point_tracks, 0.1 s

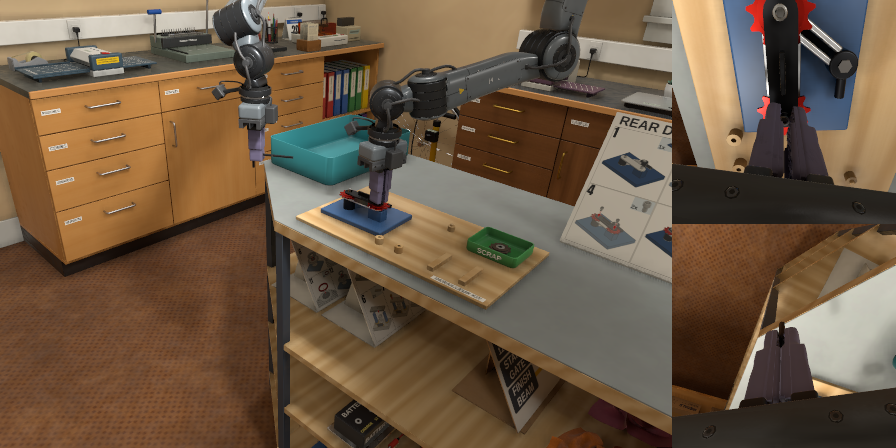R -178 -157 1204, -4 89 45, 16 -44 88, 4. L 93 -61 1153, -4 89 45, 80 -24 55, 9. Base. Camera 1409, 4 -89 -46
0: (254.5, 100.8, 1.150)
1: (254.5, 155.4, 1.193)
2: (257.6, 151.9, 1.215)
10: (382.6, 141.9, 1.098)
11: (383.2, 193.6, 1.161)
12: (373.0, 196.5, 1.145)
base: (0.000, 0.000, 0.000)

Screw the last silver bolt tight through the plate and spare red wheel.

0: (254.3, 100.7, 1.150)
1: (254.7, 154.9, 1.195)
2: (257.2, 152.0, 1.213)
10: (382.2, 141.8, 1.098)
11: (382.4, 194.1, 1.158)
12: (372.9, 195.8, 1.148)
